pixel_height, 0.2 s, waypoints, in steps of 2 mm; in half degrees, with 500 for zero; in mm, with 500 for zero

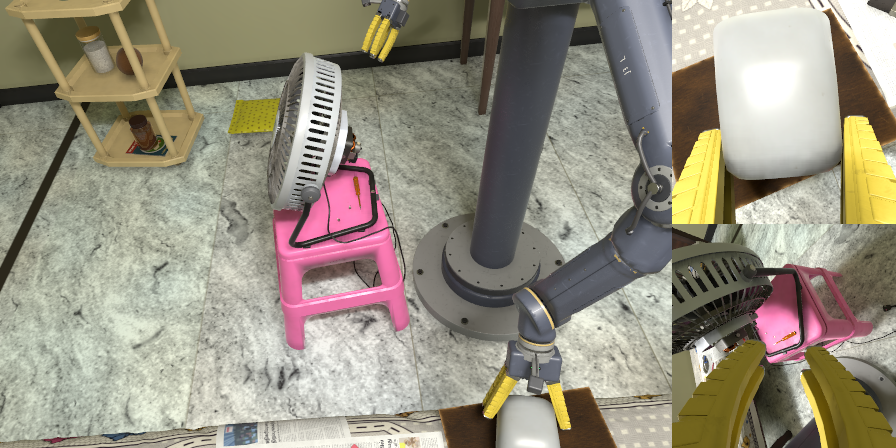R 31 831 1407, -49 70 -51, 36 70 62, 41. L 269 1041 388, -11 84 -53, -98 0 19, 110. Camera 1589, -7 74 66, 100 10 0

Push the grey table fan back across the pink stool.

R372054379500500500499 L525408284500500500499
